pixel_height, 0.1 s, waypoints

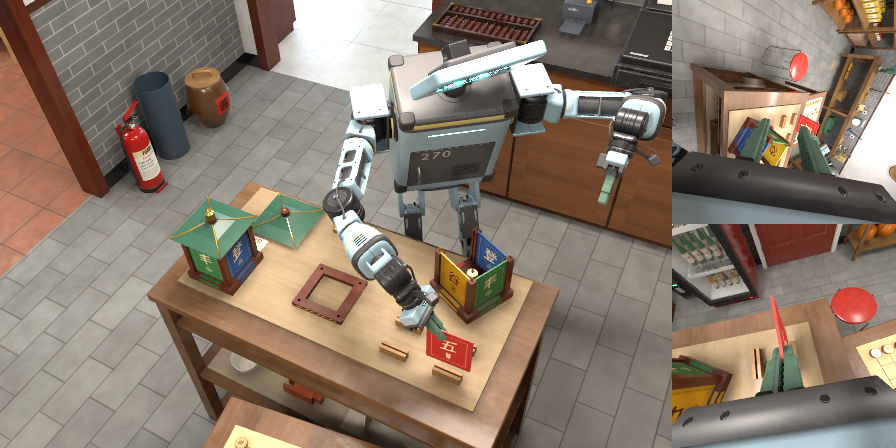R 143 1417 957, 56 77 -31, -48 -1 -88, 3. L 592 1263 1248, -36 71 -61, -36 -71 -61, 40. Base. Camera 1609, -6 72 69, 100 9 0

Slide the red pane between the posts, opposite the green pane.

R442323219501502500497 L602198345500500500500 B500500500
